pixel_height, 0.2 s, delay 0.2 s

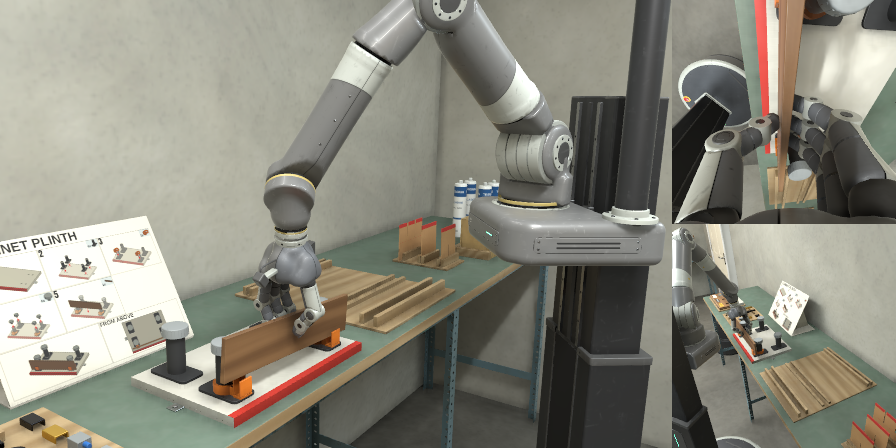R -79 428 1129, -1 98 21, -82 -13 56, 5, tips 0 -16 175, 30 11 178, 0 12 178, -30 13 178. Base. Camera 535, 0 20 98, 100 -1 0

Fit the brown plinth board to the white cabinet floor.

R291331090500500500495t500512495i500491496m500494498r500493497 B500500500
